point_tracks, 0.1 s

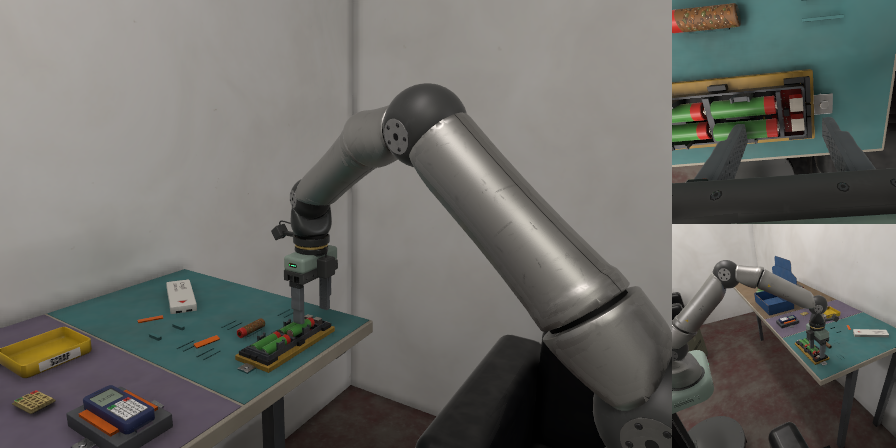R -47 168 966, 0 97 23, 57 -19 80, 72. Base. Camera 436, 0 -97 -23
0: (310.5, 250.0, 0.938)
1: (296.4, 316.9, 0.929)
2: (325.0, 301.3, 1.002)
base: (0.000, 0.000, 0.000)

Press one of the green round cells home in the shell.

0: (311.4, 253.7, 0.942)
1: (297.3, 320.3, 0.933)
2: (325.8, 304.5, 1.007)
